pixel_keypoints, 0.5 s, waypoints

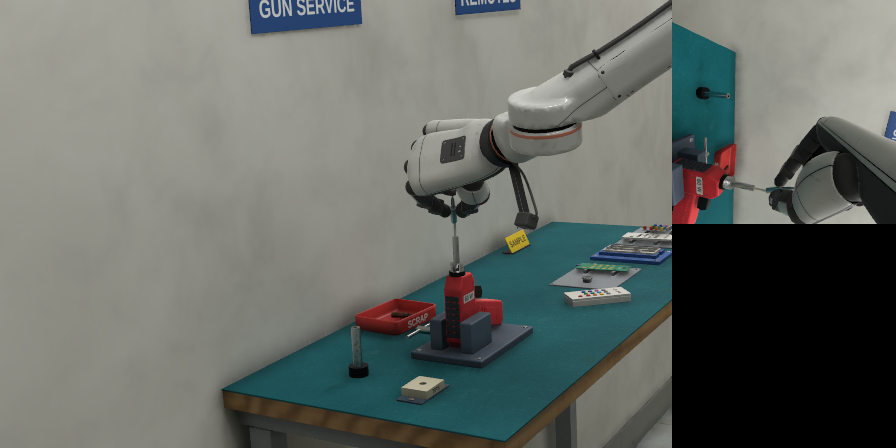R 169 -24 1552, 18 35 92, -97 -6 22, 0, tips 21 51 177, 24 78 178, 9 62 97, -14 59 86, -31 57 78. Base. Camera 1305, -7 -98 -20

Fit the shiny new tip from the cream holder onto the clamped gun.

R608415507623473504607472505t501504499i500497499m500500500r500500500l500500500
